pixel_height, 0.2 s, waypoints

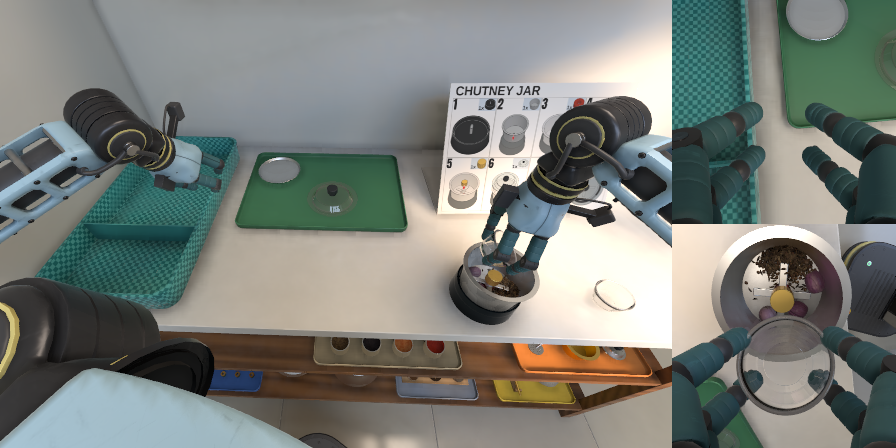R 273 394 298, -7 100 2, -29 0 -96, 49, tips 18 -31 131, 19 34 131, -19 27 131, -19 -25 130. L -257 370 452, 8 82 57, 99 0 -13, 29, tips 19 22 131, 19 -23 131, -19 -22 131, -19 22 131. Base. Head 32 48. Camera 544, 0 74 67, 100 0 0

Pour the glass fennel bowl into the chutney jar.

R468244147498456482485t500515497i500476494m500488497r500511497 L203177175500500500499i500500500m500500500r500499500 B500500500 E499500
